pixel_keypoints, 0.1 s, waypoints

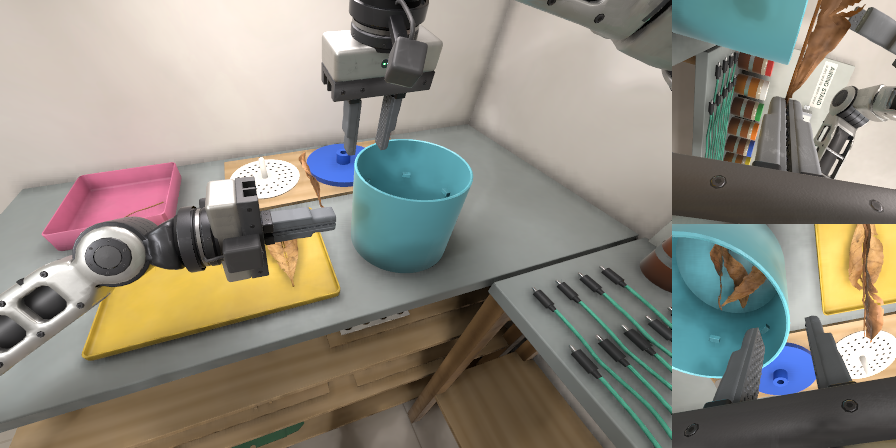R 40 -109 363, -4 59 80, -95 22 -21, 35. L -14 -5 332, 95 -15 27, 6 -76 -65, 1. Base. Head -10 43. Camera 1249, 0 -73 -69

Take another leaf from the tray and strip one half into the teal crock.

R482213437502373452460382451 L382515500488484504487500496 B500500500 E502500
